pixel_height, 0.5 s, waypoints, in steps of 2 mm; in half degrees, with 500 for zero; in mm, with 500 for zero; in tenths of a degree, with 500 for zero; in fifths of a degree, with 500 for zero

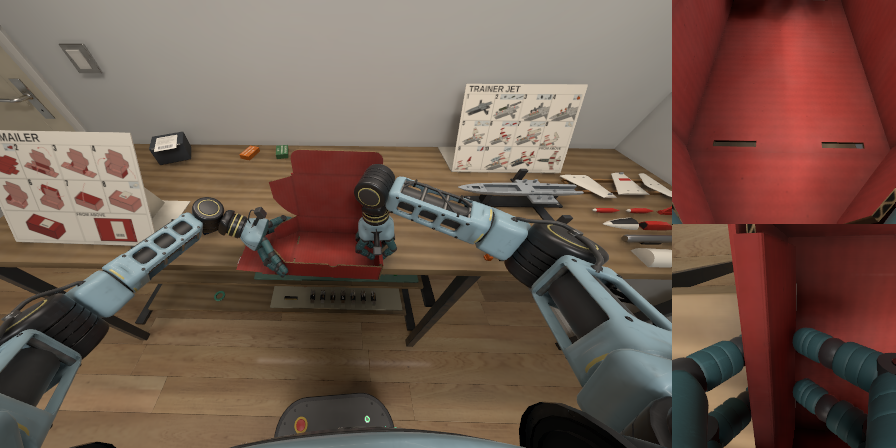R 109 499 351, 15 99 -1, -99 15 7, 8, tips 18 -11 130, 19 13 126, -19 13 126, -19 -11 130. L -121 499 368, 87 50 -5, -5 -1 -100, 112, tips 18 90 117, 19 -78 123, -19 -78 123, -19 79 123. Base. Head -4 48. Camera 1341, 0 74 67, 100 0 0

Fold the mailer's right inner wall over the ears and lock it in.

R375250421500500505496t500505499i500500500m500500500r500504498 L292248415500500500500t500500500i500505502m500509504r500490505 B500500500
